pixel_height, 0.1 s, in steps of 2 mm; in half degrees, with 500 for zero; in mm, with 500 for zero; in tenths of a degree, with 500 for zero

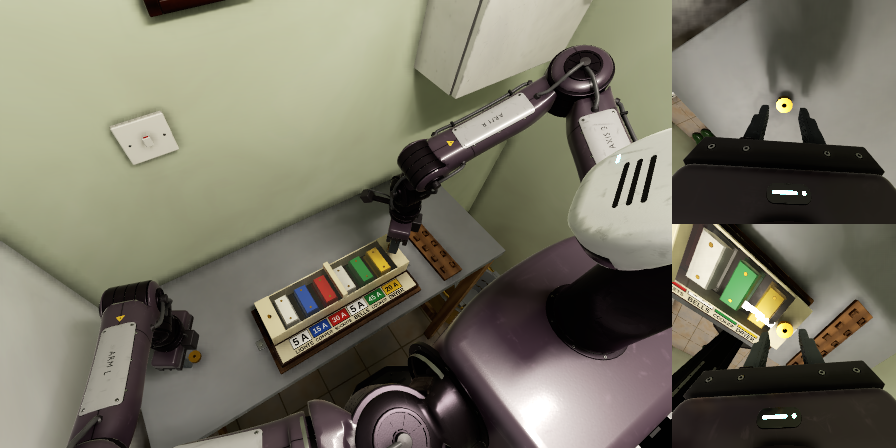R 163 751 470, 0 100 1, 25 0 97, 42. L -321 831 215, 0 100 0, -1 0 100, 43. Base. Camera 1734, 1 82 57, 100 -2 0

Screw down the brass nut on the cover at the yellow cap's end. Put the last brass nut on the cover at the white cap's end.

R394241488 L190352447 B500500500
